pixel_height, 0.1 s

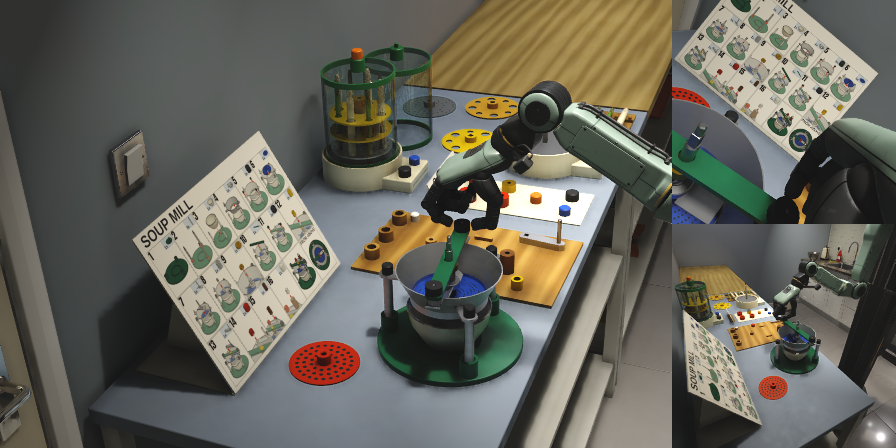R 162 892 1547, -2 100 1, -94 -2 35, 16, tips 22 31 128, 23 81 130, 8 52 89, -13 48 79. Base. Camera 1059, -3 49 87, 100 6 0

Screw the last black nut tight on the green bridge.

R461227166499472501501t500500500i500500499m500500500r500500500 B500500500
